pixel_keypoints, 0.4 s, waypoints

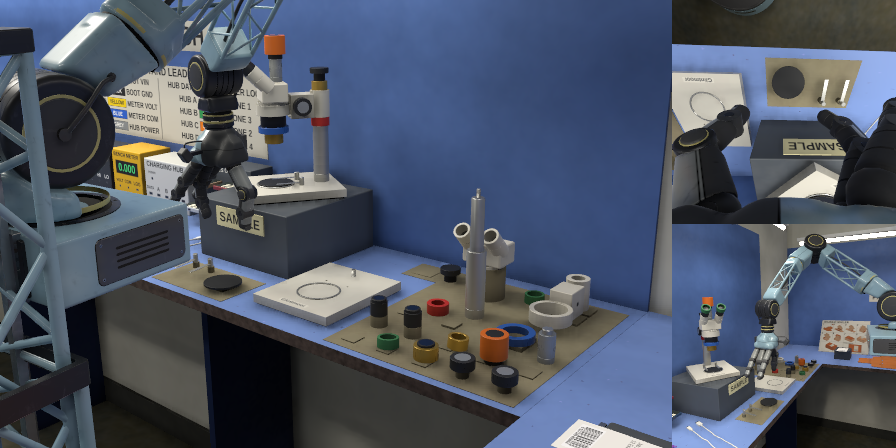R -224 -21 1614, 2 95 31, -74 -19 64, 94, tips 0 -60 176, 30 125 157, 0 58 178, -30 125 157. Base. Camera 599, -2 -96 -29

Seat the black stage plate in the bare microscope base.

R386410503409505502371488504t500500500i500501500m500500500r500501500
